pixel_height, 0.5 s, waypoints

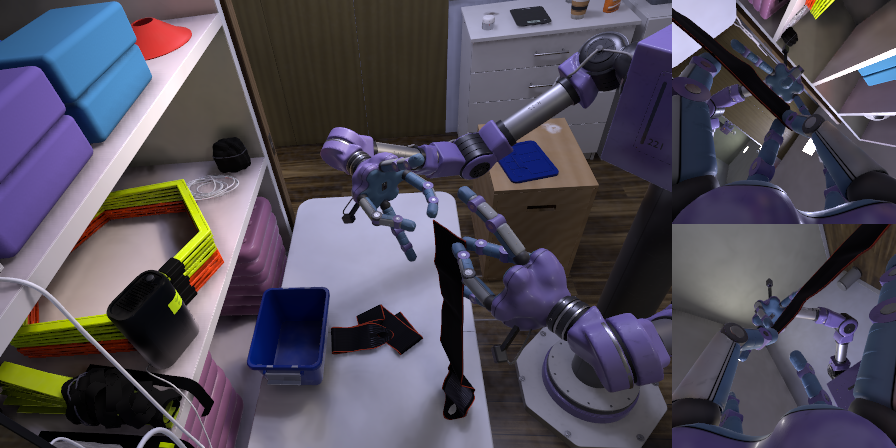R 71 620 634, 54 9 -84, 84 0 54, 32, tips 0 -26 179, 146 0 158, 0 26 179, -140 0 163. L 138 595 519, -54 9 83, -84 0 -55, 0, tips 0 10 182, 115 0 177, 1 -8 183, -116 0 177. Camera 1140, -10 69 71, 99 15 0

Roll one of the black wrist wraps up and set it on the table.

R417212535500500499499t500500500i500500500m500501500r494500494 L466247545t500485492i501500500m499520489r500500500
